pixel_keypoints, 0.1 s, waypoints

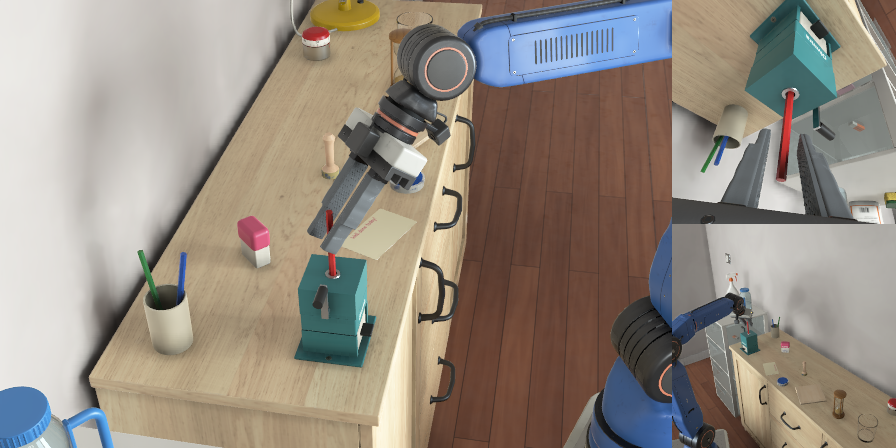R -14 16 1304, -52 82 23, 46 49 -74, 30. Camera 954, -4 -82 -58

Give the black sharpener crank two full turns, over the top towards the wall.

R557400502501494505520523507
